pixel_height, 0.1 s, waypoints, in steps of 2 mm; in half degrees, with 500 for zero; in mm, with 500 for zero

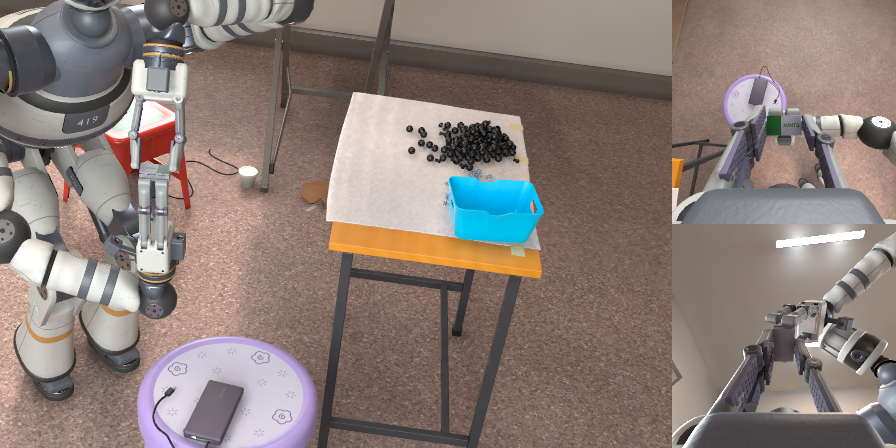R -204 786 1267, -1 -100 0, -1 0 100, 25. L -203 743 1269, 0 86 -52, -100 0 0, 46. Camera 1552, 6 55 83, 99 -10 0

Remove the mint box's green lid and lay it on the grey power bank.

R154187378499500501491 L154148413499500501492
